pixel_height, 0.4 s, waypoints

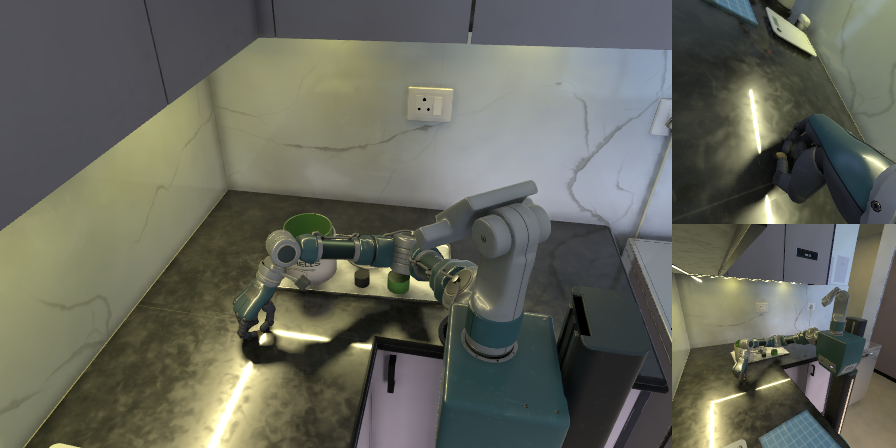R -213 887 842, 1 100 1, -78 1 -63, 1, tips 18 34 106, 19 57 108, 7 44 65, -10 41 58, -21 40 53. Base. Camera 884, -2 56 83, 100 3 0

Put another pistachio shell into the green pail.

R258325015500500500499t500503498i501496498m500501499r499501499l500500500 B500500500
